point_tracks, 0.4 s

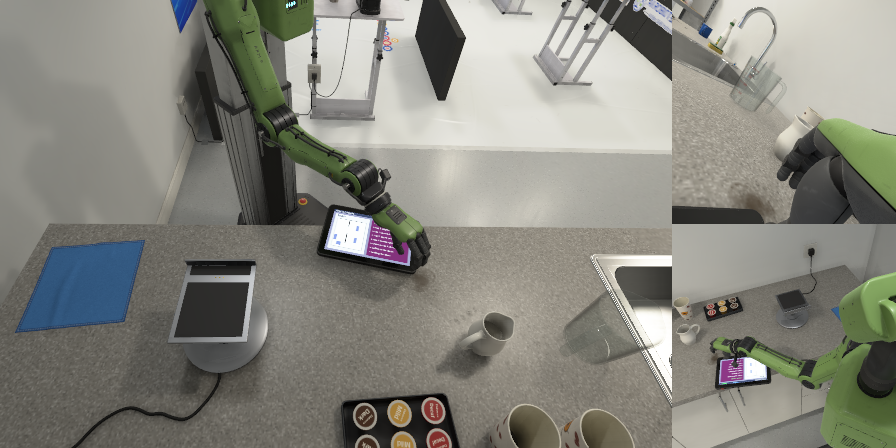R 178 72 839, 23 80 56, 68 29 -68, 44, tips 15 18 124, 21 76 125, 4 76 125, -12 77 122. Camera 1674, 5 -61 -79
0: (403.8, 212.5, 0.772)
1: (399.1, 248.9, 0.861)
2: (421.0, 258.1, 0.817)
3: (0.015, 0.018, 0.124)
4: (0.021, 0.076, 0.125)
5: (0.004, 0.076, 0.125)
6: (-0.012, 0.077, 0.122)

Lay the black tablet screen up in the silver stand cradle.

0: (434.4, 201.7, 0.808)
1: (427.5, 237.0, 0.898)
2: (451.6, 243.3, 0.859)
5: (0.004, 0.077, 0.125)
